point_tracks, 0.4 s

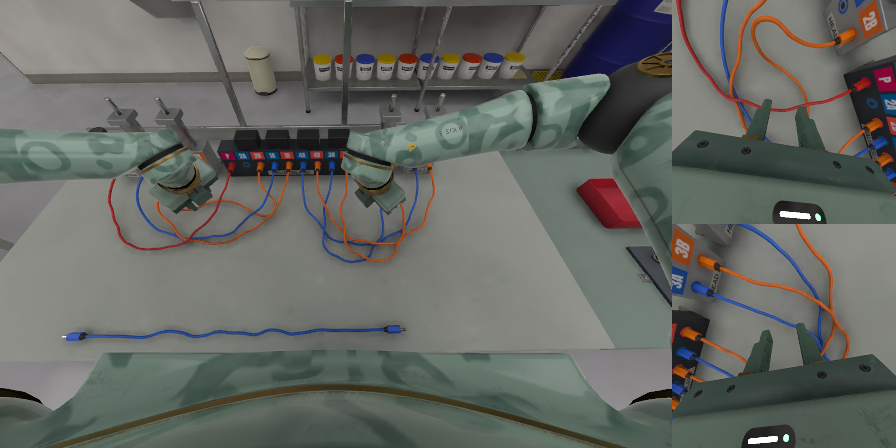R 110 -53 539, 28 24 93, 60 71 -37, 34. L -329 -58 542, -28 22 93, 59 -72 35, 34. Base. Head 0 58. Camera 520, 0 -53 -85
0: (375.1, 179.8, 0.427)
1: (373.4, 193.3, 0.549)
2: (388.6, 208.6, 0.529)
10: (181.2, 178.8, 0.430)
11: (207.8, 191.3, 0.551)
12: (189.6, 206.8, 0.532)
base: (0.000, 0.000, 0.000)
head: (0.001, 1.014)

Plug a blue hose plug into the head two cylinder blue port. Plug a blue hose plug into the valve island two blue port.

0: (360.5, 192.3, 0.418)
1: (369.2, 206.7, 0.534)
2: (379.5, 225.3, 0.509)
10: (129.9, 189.1, 0.422)
11: (160.1, 203.8, 0.539)
12: (143.1, 222.2, 0.514)
